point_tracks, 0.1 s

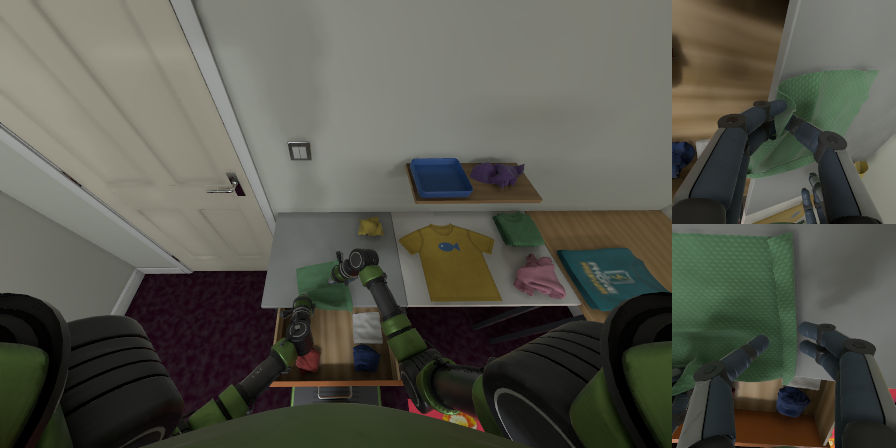R 28 229 925, 2 42 91, 95 -28 11, 33, tips 0 -26 146, 12 24 147, -12 25 147. L -109 320 900, 4 22 97, -18 -96 23, 0, tips 0 0 144, 12 -5 147, -12 -4 147. Base. Head 0 55. Camera 1758, 0 -57 -82
0: (342.0, 272.2, 0.816)
1: (335.7, 280.4, 0.923)
2: (347.9, 276.5, 0.928)
3: (0.000, -0.026, 0.146)
4: (0.012, 0.024, 0.147)
5: (-0.012, 0.025, 0.147)
10: (302.3, 307.0, 0.783)
11: (307.4, 300.2, 0.902)
12: (308.2, 305.3, 0.897)
13: (0.000, 0.000, 0.144)
14: (0.012, -0.005, 0.147)
15: (-0.012, -0.004, 0.147)
base: (0.000, 0.000, 0.000)
head: (-0.001, 0.959)

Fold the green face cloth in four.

0: (333.7, 261.6, 0.854)
1: (330.1, 274.0, 0.954)
2: (342.0, 270.7, 0.958)
3: (0.000, -0.025, 0.146)
4: (0.012, 0.025, 0.147)
10: (302.2, 306.9, 0.783)
11: (307.4, 300.1, 0.902)
12: (308.2, 305.3, 0.898)
13: (0.000, -0.028, 0.124)
14: (0.012, 0.021, 0.132)
15: (-0.012, 0.020, 0.133)
